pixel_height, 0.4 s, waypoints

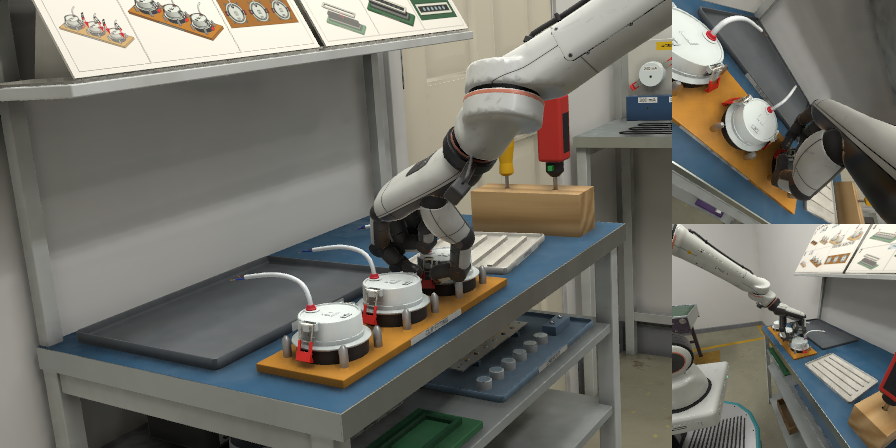R 90 337 1145, 14 94 32, -83 -6 55, 3, tips 25 48 154, 26 82 156, 9 63 96, -14 58 87, -30 57 78. Base. Camera 372, -2 22 98, 100 9 0

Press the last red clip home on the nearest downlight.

R428281030500500500497t500502499i501497499m500500500r500500500l500500501 B500500500
